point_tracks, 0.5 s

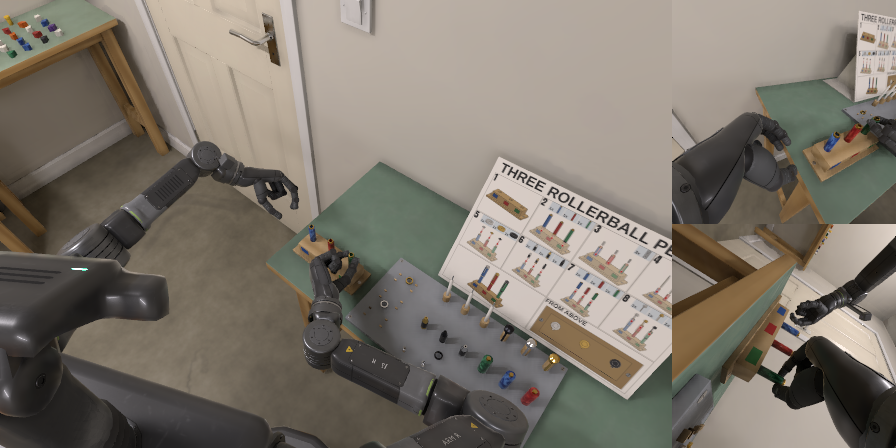R 28 75 946, 67 -52 53, -74 -51 44, 4, tips 16 33 125, 16 59 126, 7 44 66, -10 41 59, -21 41 53. L -123 -36 1057, 46 85 26, -76 53 -37, 30, tips 15 -25 124, 23 -69 125, 6 -69 125, -10 -40 66, -21 -39 60. Base. Camera 868, -5 -61 -79
0: (309.0, 290.2, 0.883)
1: (352.0, 260.4, 0.941)
2: (343.8, 254.4, 0.952)
3: (0.016, 0.033, 0.125)
4: (0.016, 0.059, 0.126)
5: (0.007, 0.044, 0.066)
6: (-0.010, 0.041, 0.059)
7: (-0.021, 0.041, 0.053)
10: (259.5, 164.8, 1.025)
11: (276.3, 213.6, 1.048)
12: (292.8, 202.9, 1.066)
13: (0.015, -0.025, 0.124)
14: (0.023, -0.069, 0.125)
15: (0.006, -0.069, 0.125)
16: (-0.010, -0.040, 0.066)
17: (-0.021, -0.039, 0.060)
base: (0.000, 0.000, 0.000)

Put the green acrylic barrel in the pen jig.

0: (302.9, 294.3, 0.872)
1: (348.1, 265.0, 0.929)
2: (337.5, 257.1, 0.942)
3: (0.016, 0.027, 0.125)
4: (0.016, 0.066, 0.126)
5: (0.007, 0.044, 0.068)
6: (-0.010, 0.041, 0.060)
7: (-0.021, 0.040, 0.054)
10: (259.5, 164.7, 1.026)
11: (276.2, 213.6, 1.048)
12: (292.8, 202.9, 1.066)
13: (0.015, -0.024, 0.124)
15: (0.006, -0.070, 0.125)
16: (-0.010, -0.040, 0.067)
17: (-0.022, -0.039, 0.060)
